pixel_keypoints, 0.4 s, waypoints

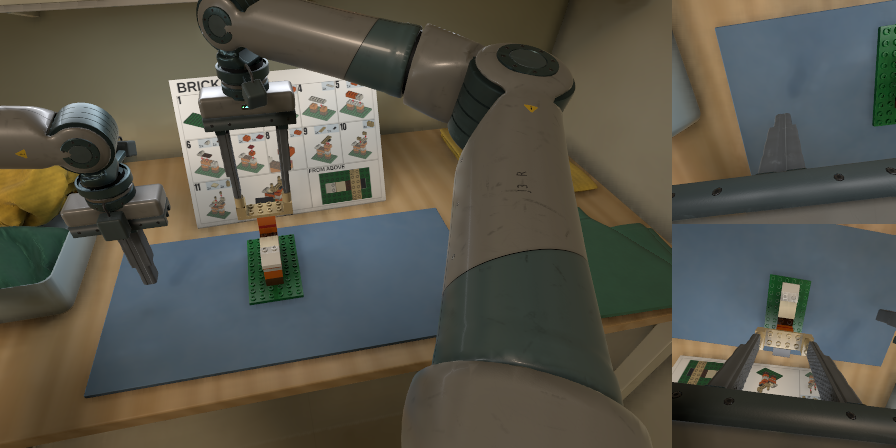R -124 -63 669, 0 74 67, -98 13 -14, 69. L -314 85 678, 1 74 67, 98 -14 15, 0. Camera 585, -1 -74 -67

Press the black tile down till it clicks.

R415340496451435496399445497 L289494498320573499308575499
